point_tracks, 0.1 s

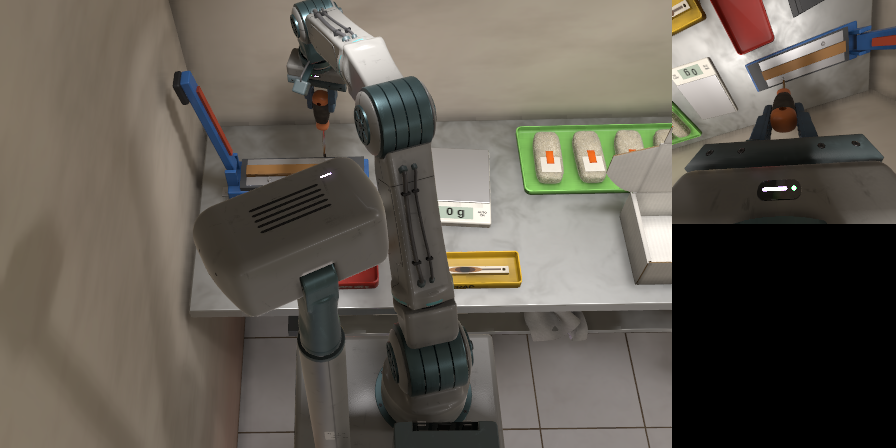R -28 -234 1579, 3 51 86, -97 -19 15, 31. Base. Camera 2315, -3 -54 -84
0: (317.6, 60.0, 1.475)
1: (333.4, 104.4, 1.575)
2: (307.9, 99.9, 1.582)
base: (0.000, 0.000, 0.000)

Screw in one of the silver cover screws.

0: (317.7, 59.7, 1.476)
1: (330.5, 99.8, 1.581)
2: (309.9, 104.9, 1.576)
